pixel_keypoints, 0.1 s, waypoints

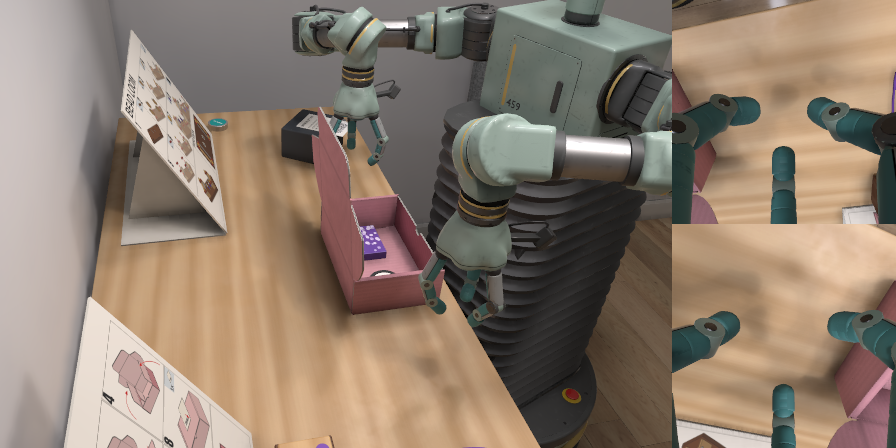R 34 -142 1199, -4 82 56, 4 57 -82, 68, tips 0 -42 146, 36 21 146, -37 21 147. L 171 110 819, -5 82 57, 53 50 -68, 38, tips 0 27 147, 24 -14 147, -23 -14 147. Base. Camera 675, 4 -82 -57

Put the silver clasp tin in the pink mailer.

R470277571471343568467372568t500500500i500500500m500500500 L638513500635637502610601498t500501500i500500500m500500500 B500500500
